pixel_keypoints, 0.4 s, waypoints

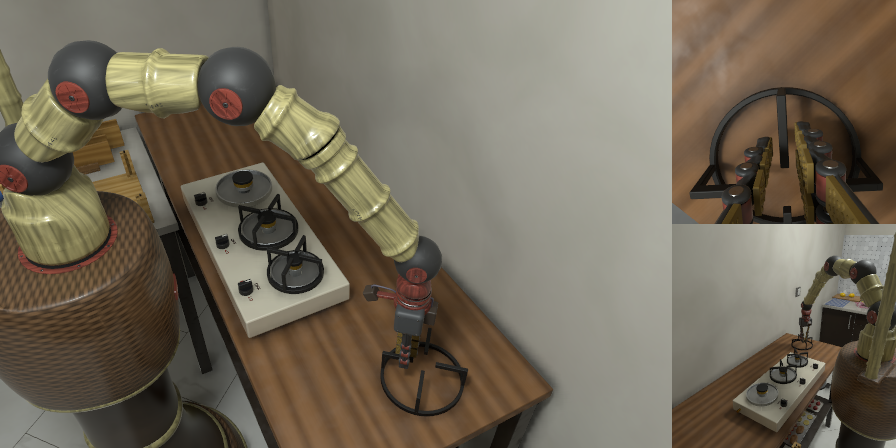R 144 270 1115, 1 75 66, 26 -64 73, 21. Base. Camera 1008, -1 -76 -66

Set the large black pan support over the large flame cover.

R573637500567699507569687493 B500500500
